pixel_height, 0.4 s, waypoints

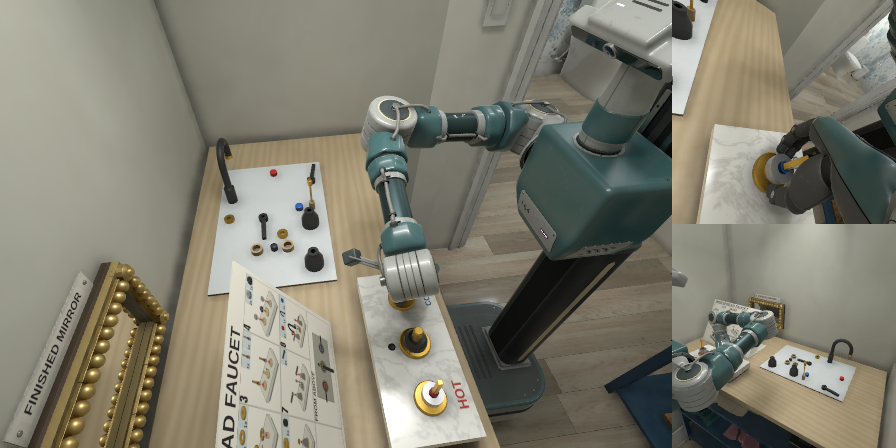R 127 631 387, -1 100 -3, 38 3 92, 41, tips 14 19 125, 23 74 126, 7 74 125, -10 40 66, -21 39 60. Base. Camera 717, -2 74 68, 100 2 0

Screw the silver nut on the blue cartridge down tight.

R401289086500500500490t501506500i500494500m500495500l501500499 B500500500
